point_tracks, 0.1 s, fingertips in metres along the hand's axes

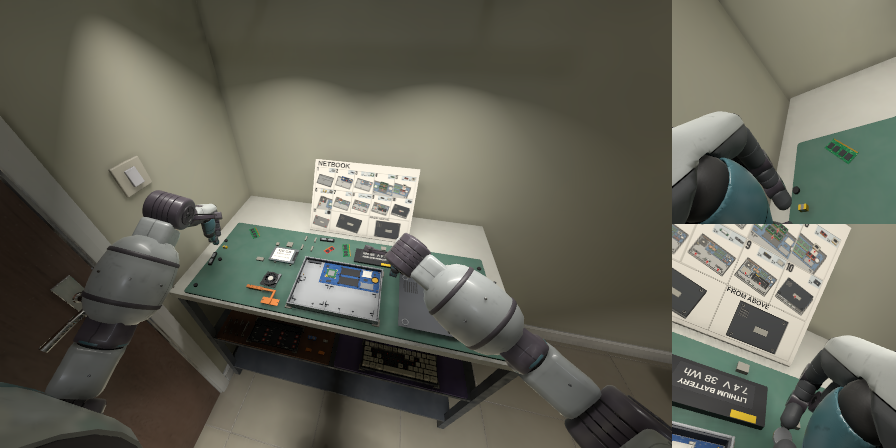R 206 144 829, -1 68 73, 46 -65 61, 5, tips 24 39 134, 27 72 136, 8 56 78. L -408 41 828, -2 71 70, 21 69 -69, 5, tips 21 -40 153, 24 -77 155, 9 -54 93. Base. Head 13 41. Camera 722, 0 -76 -65
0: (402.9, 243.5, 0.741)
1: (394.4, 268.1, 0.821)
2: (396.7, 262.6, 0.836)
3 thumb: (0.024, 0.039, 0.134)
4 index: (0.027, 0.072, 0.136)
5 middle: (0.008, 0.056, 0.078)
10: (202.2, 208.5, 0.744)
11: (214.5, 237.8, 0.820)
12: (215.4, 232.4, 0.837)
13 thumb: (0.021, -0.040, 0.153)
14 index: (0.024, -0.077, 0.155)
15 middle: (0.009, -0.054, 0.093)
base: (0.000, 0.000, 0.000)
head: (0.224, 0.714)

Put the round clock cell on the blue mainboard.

0: (388.4, 249.9, 0.738)
1: (381.0, 273.5, 0.820)
2: (381.8, 268.6, 0.833)
3 thumb: (0.025, 0.044, 0.132)
4 index: (0.028, 0.067, 0.134)
5 middle: (0.009, 0.056, 0.078)
10: (202.1, 208.6, 0.744)
11: (214.4, 237.9, 0.819)
12: (215.4, 232.5, 0.837)
14 index: (0.023, -0.077, 0.155)
15 middle: (0.008, -0.054, 0.093)
head: (0.223, 0.714)
